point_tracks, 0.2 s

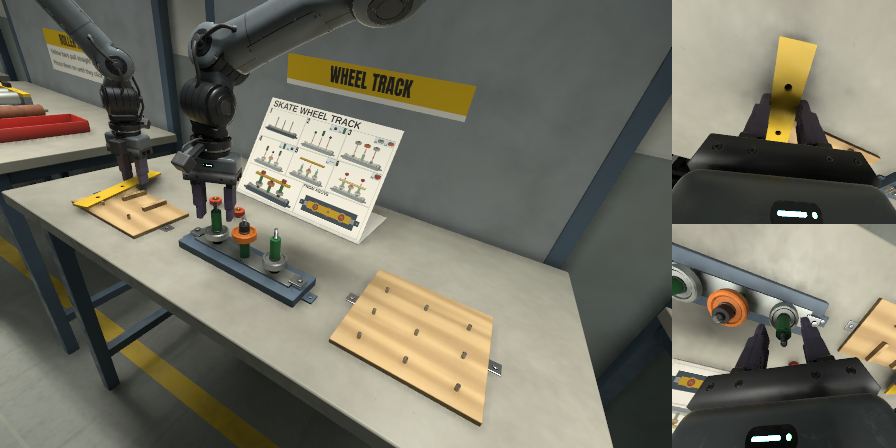R -243 -24 616, -14 86 49, -99 -11 -9, 46. L -563 -131 855, -14 86 49, 97 22 -9, 37. Base. Camera 1255, 14 -86 -49
0: (211.4, 153.2, 0.557)
1: (231.6, 212.7, 0.619)
2: (198.3, 209.1, 0.613)
10: (126.3, 133.7, 0.796)
11: (144.0, 178.6, 0.853)
12: (125.3, 174.5, 0.858)
base: (0.000, 0.000, 0.000)

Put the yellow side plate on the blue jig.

0: (214.5, 139.3, 0.543)
1: (243.7, 202.6, 0.606)
2: (192.0, 196.8, 0.597)
10: (124.6, 121.7, 0.781)
11: (141.1, 167.9, 0.838)
12: (125.4, 164.5, 0.842)
